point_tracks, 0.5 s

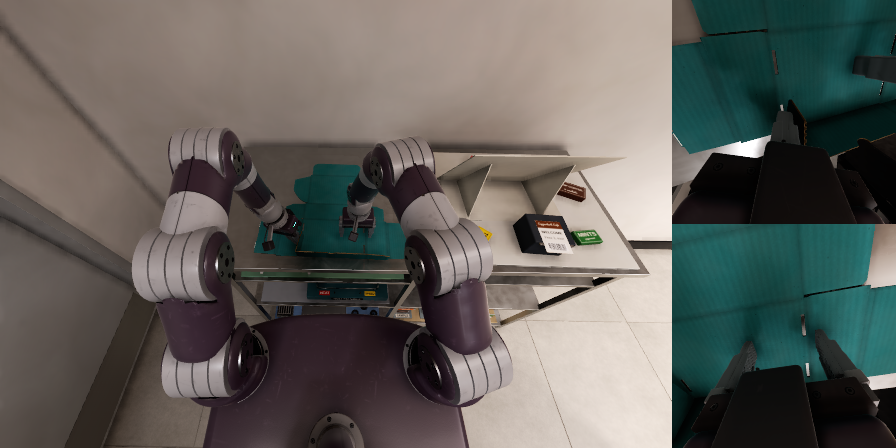R 68 30 901, 0 51 86, 100 2 -1, 85. L -129 49 853, 30 50 81, 90 14 -42, 0. Base. Head 0 57. Camera 786, 0 -55 -84
0: (357.3, 212.6, 0.797)
1: (339.4, 231.2, 0.901)
2: (370.0, 232.0, 0.900)
10: (277.8, 219.2, 0.755)
11: (297.9, 238.5, 0.849)
12: (292.8, 237.5, 0.857)
base: (0.000, 0.000, 0.000)
head: (0.000, 0.994)

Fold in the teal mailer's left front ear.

0: (357.2, 214.5, 0.803)
1: (339.5, 232.9, 0.907)
2: (369.9, 233.3, 0.906)
10: (293.3, 222.6, 0.754)
11: (310.7, 243.6, 0.845)
12: (304.8, 244.0, 0.850)
